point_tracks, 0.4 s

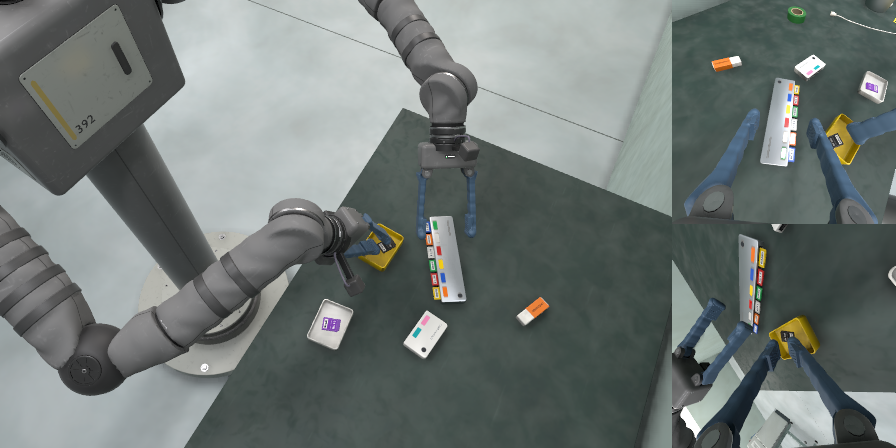R 77 33 945, 55 9 83, -66 66 36, 13. L 206 10 944, 4 97 26, -100 4 -1, 76. Camera 897, -2 -48 -88
0: (341.9, 236.5, 0.845)
1: (382.1, 234.8, 0.939)
2: (370.1, 246.3, 0.951)
10: (445.9, 164.5, 0.913)
11: (419.2, 229.3, 0.944)
12: (470.2, 227.2, 0.944)

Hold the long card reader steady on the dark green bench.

0: (335.8, 229.8, 0.810)
1: (378.1, 228.8, 0.904)
2: (365.6, 240.7, 0.916)
10: (445.8, 164.5, 0.913)
11: (419.2, 229.3, 0.944)
12: (470.1, 227.2, 0.944)
